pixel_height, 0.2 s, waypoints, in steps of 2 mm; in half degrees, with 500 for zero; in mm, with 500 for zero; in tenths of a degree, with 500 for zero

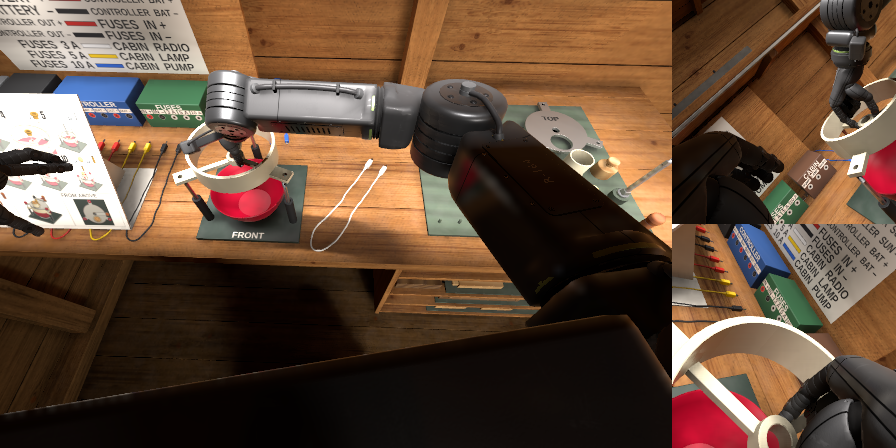R -202 443 414, -1 100 -1, -51 1 86, 15, tips 12 20 105, 13 58 105, 5 38 52, -9 36 47, -18 35 43. L -410 344 241, 16 91 39, -33 42 -84, 81, tips 13 10 103, 18 -89 104, 3 -90 105, -11 -90 102, -24 -88 86. Base. Camera 1445, 0 87 50, 100 0 0

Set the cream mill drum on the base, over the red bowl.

R235156499500500500485t502526491i503476491m500500500r500500500l500500500 L048197550500500500500 B500500500
